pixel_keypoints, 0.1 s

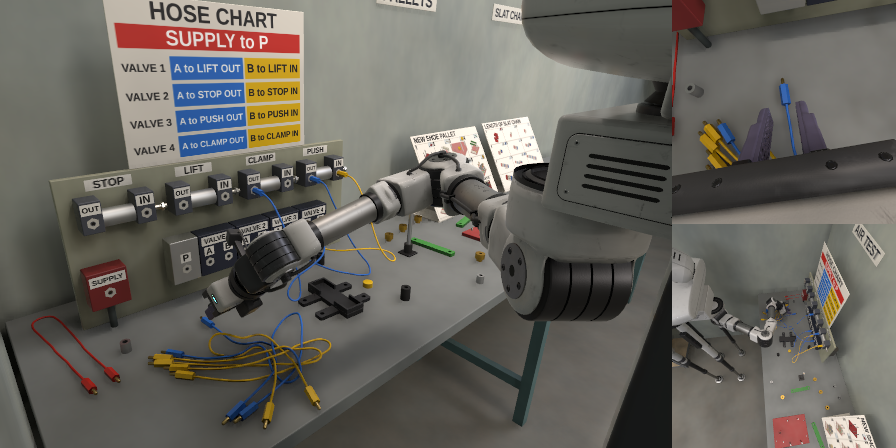R -220 160 804, -55 49 67, 65 -26 72, 27. Base. Camera 504, 2 -93 -36

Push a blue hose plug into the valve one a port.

R409589500373632503394617502
